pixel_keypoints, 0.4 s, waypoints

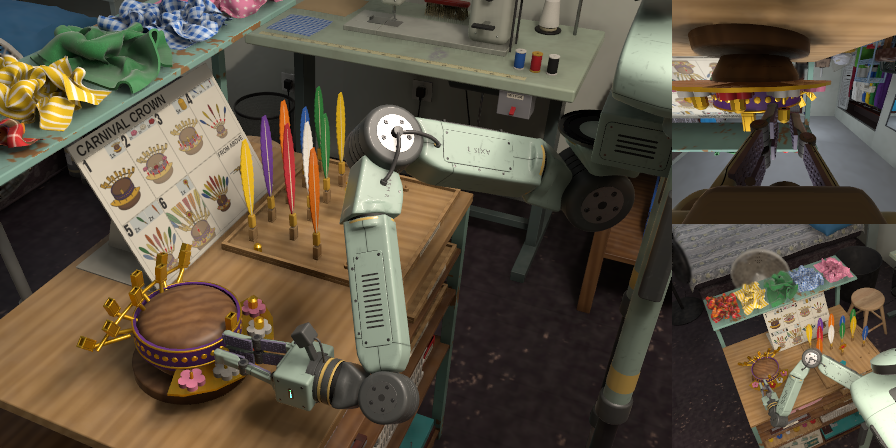R -152 185 1105, -91 -18 38, -42 50 -76, 14. Base. Camera 874, 1 -83 -56

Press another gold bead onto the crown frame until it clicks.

R469725503400686498393699508 B500500500
